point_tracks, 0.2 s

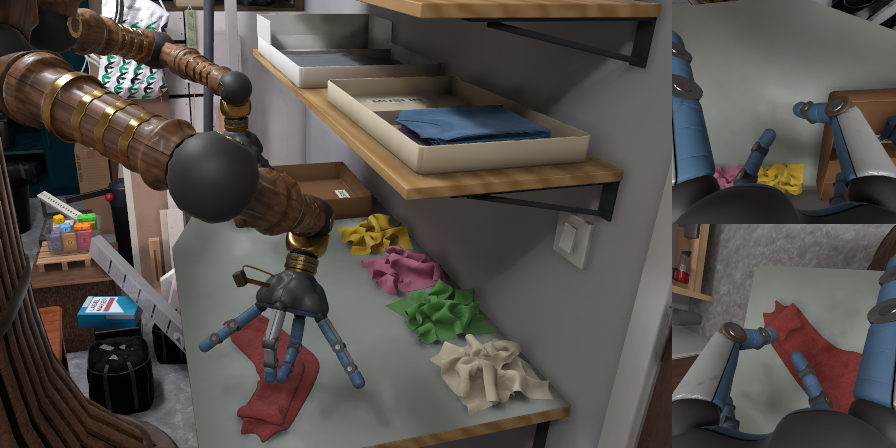R -104 260 1098, -21 96 -19, 24 24 94, 36, tips 0 -27 179, 146 0 158, 0 29 180, -146 0 158. L -252 -72 1634, -3 92 40, -84 -24 48, 44, tips 0 31 179, 145 0 159, 0 -32 179, -146 0 157. Camera 1552, 3 -91 -41
0: (291.3, 304.3, 1.120)
1: (270.5, 371.5, 1.071)
2: (281.1, 371.9, 1.124)
3: (0.000, -0.027, 0.179)
4: (0.146, 0.000, 0.158)
5: (0.000, 0.029, 0.180)
6: (-0.146, 0.000, 0.158)
10: (236.5, 151.3, 1.586)
11: (228.9, 193.0, 1.650)
12: (247.6, 198.2, 1.619)
13: (0.000, 0.031, 0.179)
14: (0.145, 0.000, 0.159)
15: (0.000, -0.032, 0.179)
16: (-0.146, 0.000, 0.157)

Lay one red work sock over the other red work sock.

0: (285.2, 307.0, 1.088)
1: (266.5, 377.9, 1.056)
2: (278.2, 373.5, 1.109)
4: (0.145, 0.000, 0.158)
5: (0.000, 0.027, 0.179)
10: (236.5, 151.5, 1.585)
11: (228.9, 193.1, 1.649)
12: (247.6, 198.4, 1.619)
14: (0.147, 0.000, 0.157)
16: (-0.147, 0.000, 0.157)
